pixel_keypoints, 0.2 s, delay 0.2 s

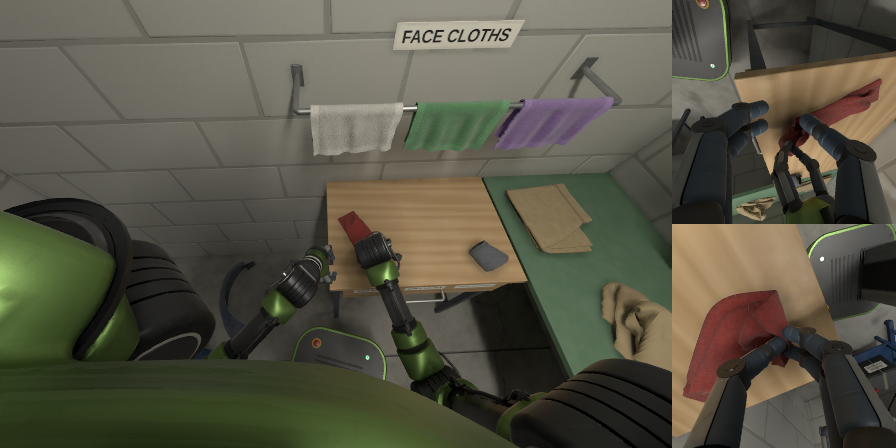R 115 131 818, -1 54 84, -36 78 -50, 0, tips 0 -6 146, 12 7 147, -12 6 148. L -16 137 781, 31 26 92, 7 -97 25, 34, tips 0 26 145, 12 -25 147, -12 -25 147. Base. Head 14 60. Camera 1638, 0 -50 -87

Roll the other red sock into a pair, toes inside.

R541508542534544511533549506t500529481i500477488m500477487 L488589481500562482501592498i500500500m500500500 B500500500
